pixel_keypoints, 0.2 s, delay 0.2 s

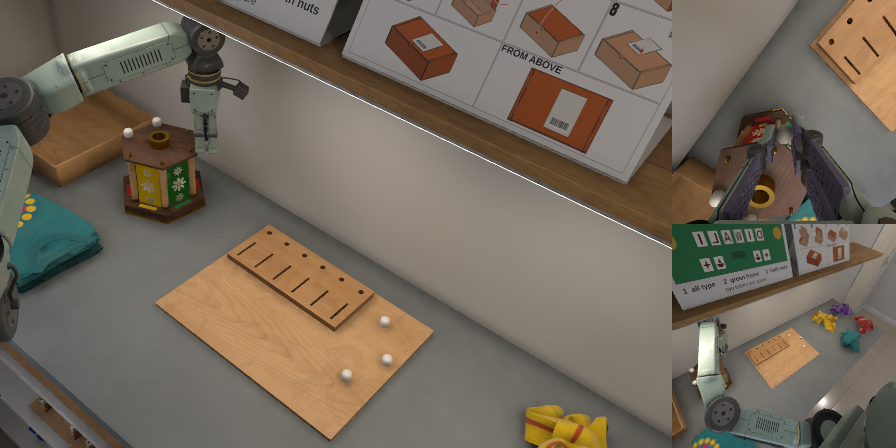R -269 -173 1445, -9 76 65, 4 65 -76, 18. Base. Camera 1025, 9 -75 -66

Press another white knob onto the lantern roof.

R350263530354332526352342531 B500500500
